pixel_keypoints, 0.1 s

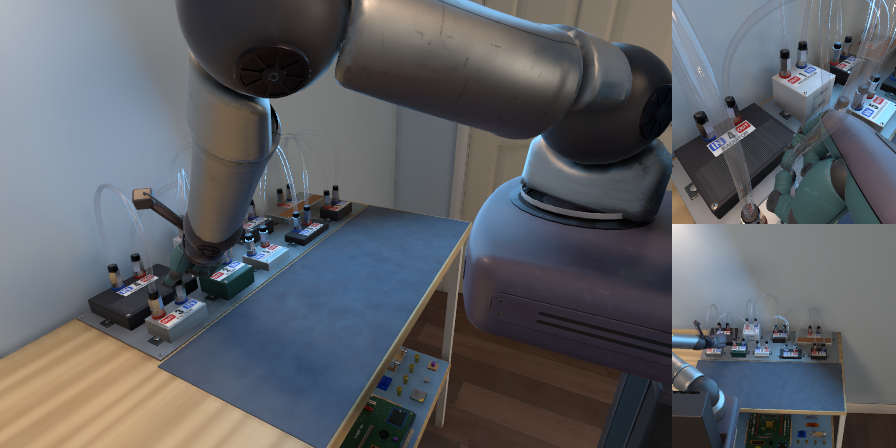R -289 100 717, -57 74 36, 4 -41 91, 0, tips 19 36 103, 19 56 105, 6 45 63, -10 42 56, -22 42 51. Base. Camera 451, -3 -91 -40

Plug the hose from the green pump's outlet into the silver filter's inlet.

R368509499335587498340578498t502524487i505475484m500499500r500500500l500500500 B500500500
